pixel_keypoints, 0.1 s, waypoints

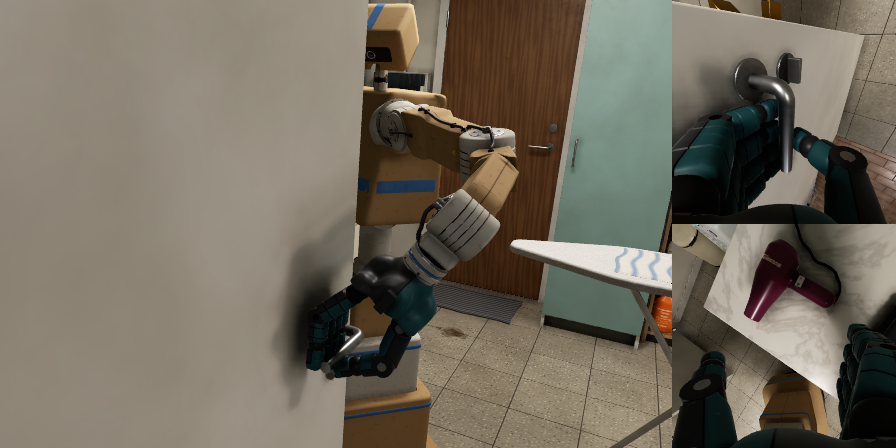R -570 -41 1692, -27 96 3, -6 -5 100, 156, tips 0 -96 181, 43 93 184, 14 93 184, -14 93 184, -43 93 184. L 2 192 810, -62 72 32, 70 69 -19, 6, tips 0 19 179, 43 -13 183, 14 -13 183, -14 -13 183, -43 -13 183. Camera 621, 5 -96 -27

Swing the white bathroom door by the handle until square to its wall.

R325423501307480501323478501 L559610490511701490502685489t500489495i500503499m500503499r500503499l500503499
